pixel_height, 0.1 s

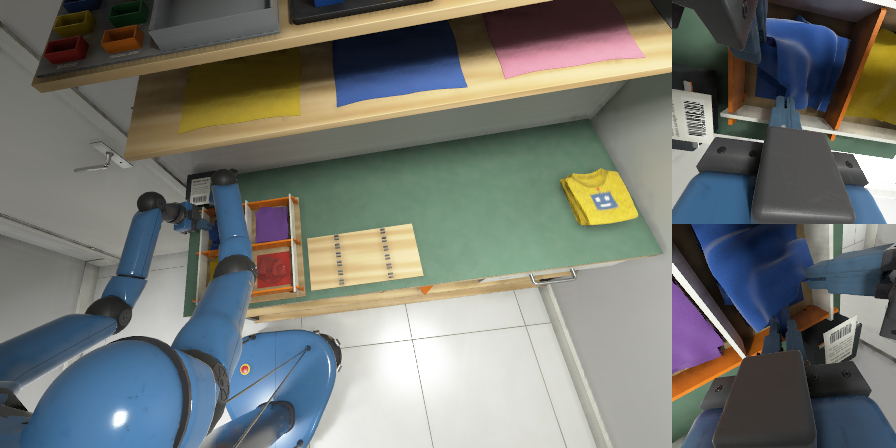R -508 962 469, -40 91 1, -91 -40 -1, 11. L -572 969 413, 25 97 6, 11 3 -99, 2. Base. Camera 1044, -10 92 38, 99 11 0

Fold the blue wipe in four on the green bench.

R224209084500500500495 L206225077500500500498 B500500500
